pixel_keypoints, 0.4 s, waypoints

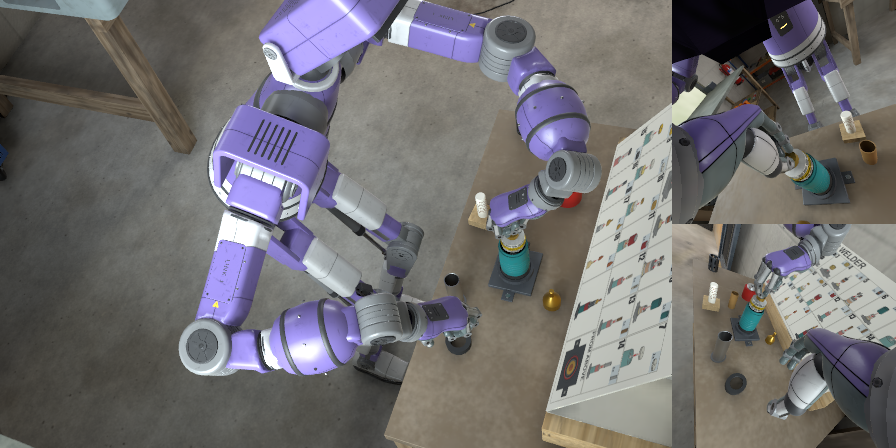R 201 194 1452, 24 52 82, 89 -46 3, 58, tips 15 10 124, 24 84 126, 6 83 125, -10 40 66. L 336 8 1543, 20 53 83, 98 -6 -20, 6, tips 16 -36 124, 23 -58 125, 6 -56 125, -10 -40 66. Base. Camera 1527, -23 -52 -82

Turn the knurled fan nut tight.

R602615500592674500630644500t500500500i500500500m500500500r500500499 L672448494682498495665503494t499500500i501501500m501497502r500500500 B500500500
